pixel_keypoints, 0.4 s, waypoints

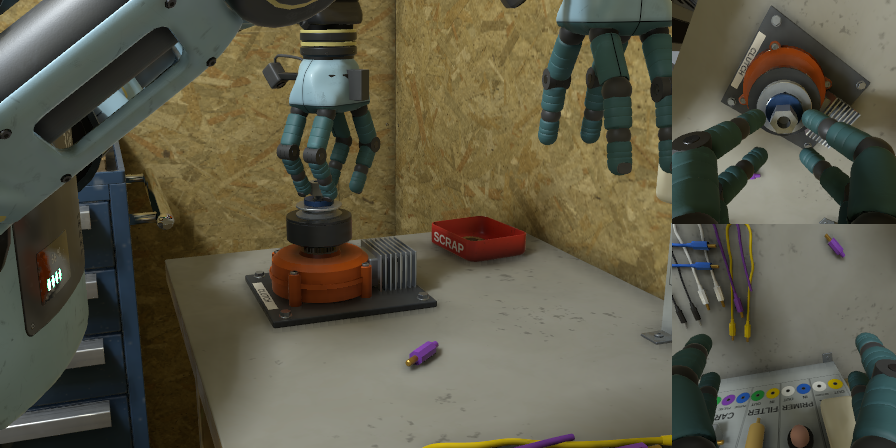R 203 -64 592, 2 97 26, -11 -25 96, 112, tips 19 -66 131, 19 66 131, -19 66 131, -19 -66 131. L -6 -46 853, 1 97 26, 64 -21 74, 28, tips 19 22 131, 19 -23 131, -19 -22 131, -19 22 131. Base. Camera 313, -2 -97 -26

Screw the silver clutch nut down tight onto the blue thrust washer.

R777135500807395500730356500 L496268512500426519495440502t500500500i500499500m500501500r500500500 B500500500
